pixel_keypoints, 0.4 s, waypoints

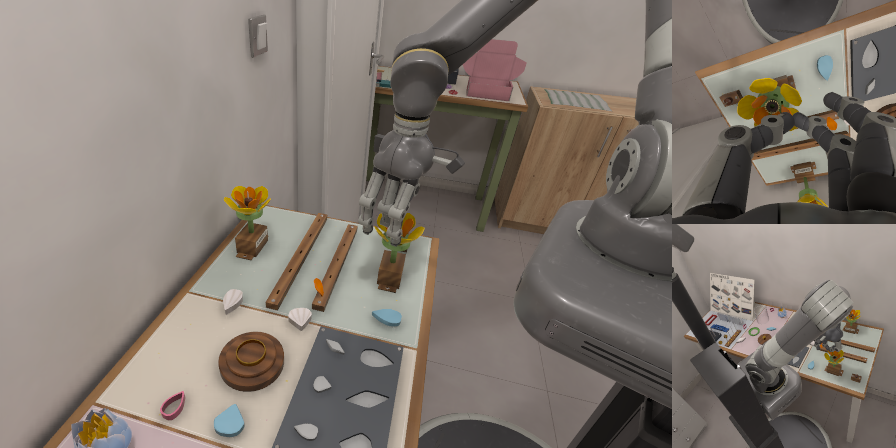R 121 -17 784, -4 82 56, -58 44 -69, 0, tips 0 2 170, 30 60 178, 0 20 177, -30 60 178. Camera 602, 5 -82 -57

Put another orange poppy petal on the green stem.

R567413509561491508556497508t500509494i500500500m500488496r500499500
